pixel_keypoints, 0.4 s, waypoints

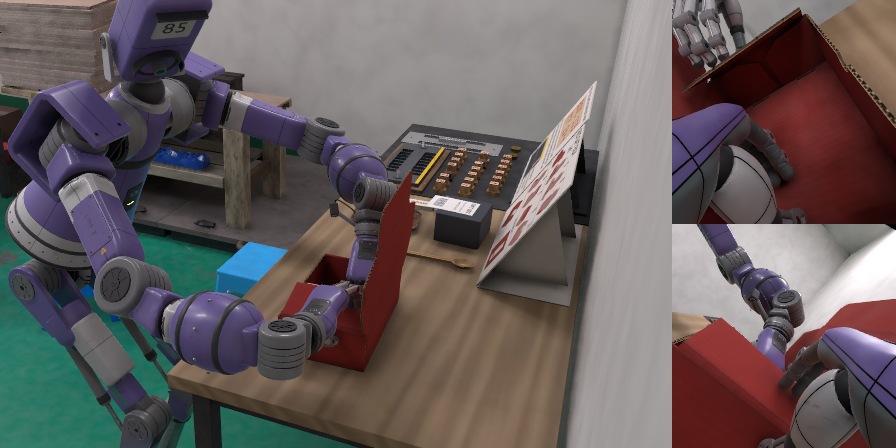R 3 170 1216, 34 44 83, 26 -89 37, 52, tips 16 18 125, 21 84 126, 4 85 125, -12 86 122. L 41 163 1393, -3 90 43, 15 -42 89, 28, tips 15 -24 123, 21 -66 124, 4 -67 124, -13 -70 122. Base. Camera 764, 4 -90 -43

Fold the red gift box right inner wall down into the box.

R480597514497673505508621509t499493500i501495500m500494500r500493500 L522551505520624500518637510t500492499i500500500m500499500r500500500 B500500500
